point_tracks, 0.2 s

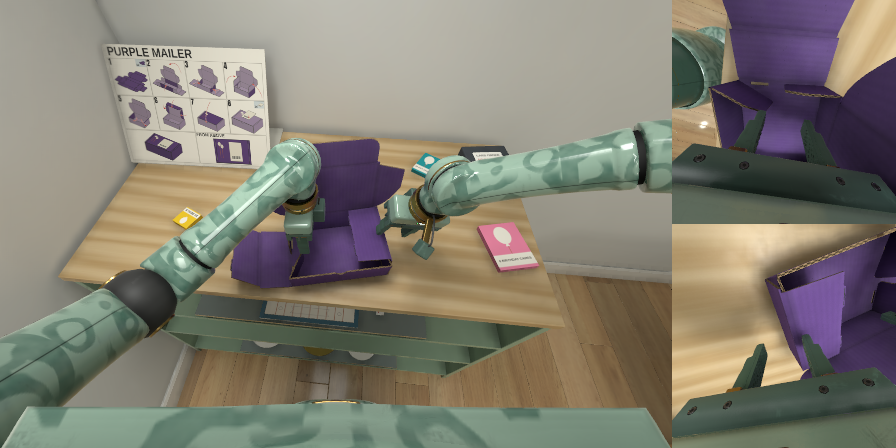R 125 14 630, -28 34 90, -96 -9 -26, 50. L -66 28 624, 0 58 82, 2 -82 57, 50. Base. Head 0 55. Camera 1399, 0 -58 -82
0: (422.5, 207.6, 0.523)
1: (406.5, 230.6, 0.640)
2: (377.4, 227.8, 0.621)
10: (298.7, 200.4, 0.526)
11: (305.9, 222.7, 0.644)
12: (303.2, 250.1, 0.604)
base: (0.000, 0.000, 0.000)
head: (0.002, 0.962)

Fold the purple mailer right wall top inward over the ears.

0: (422.1, 205.1, 0.530)
1: (405.2, 229.8, 0.645)
2: (377.2, 226.6, 0.626)
10: (298.2, 198.9, 0.532)
11: (305.6, 221.6, 0.650)
12: (302.8, 248.9, 0.609)
